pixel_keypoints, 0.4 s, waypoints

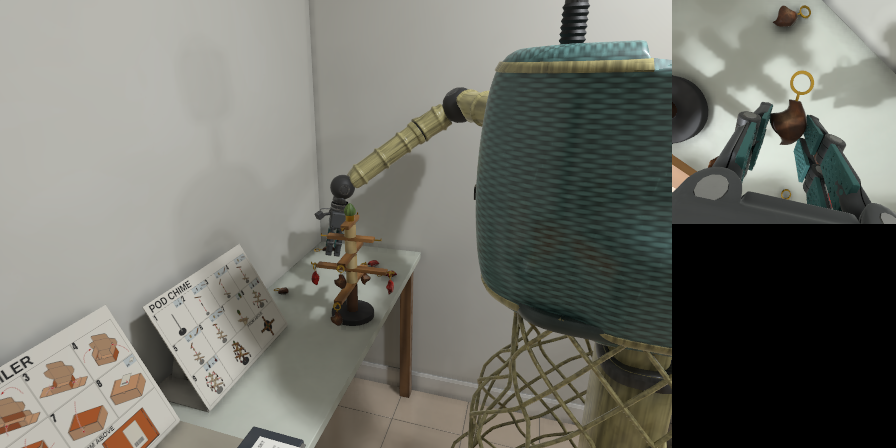R -11 89 1734, -15 95 29, -4 -30 95, 38. Base. Camera 803, -4 -94 -33

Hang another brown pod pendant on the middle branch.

R521469496517520490511515481 B500500500
